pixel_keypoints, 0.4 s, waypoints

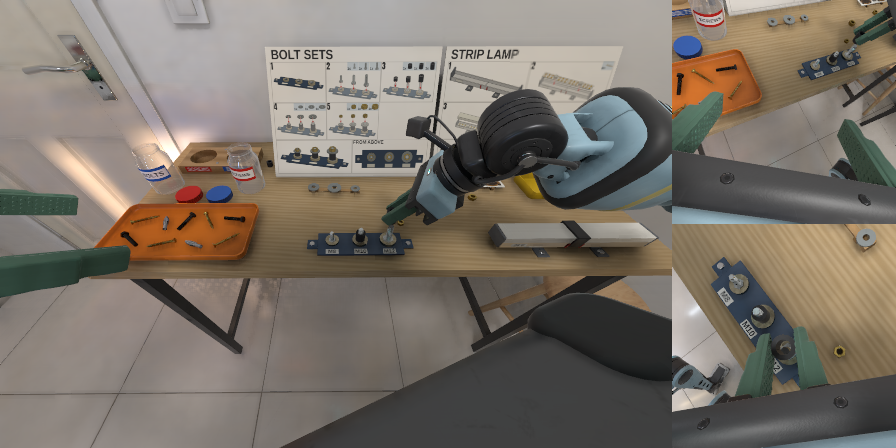R 104 -20 417, -48 39 78, 43 -67 60, 20. L -230 5 202, 45 -3 89, 82 40 -40, 110. Base. Head -20 48. Camera 1178, 0 -67 -74

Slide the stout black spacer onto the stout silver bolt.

R613432498554496497559477491 L056529502 B500500500
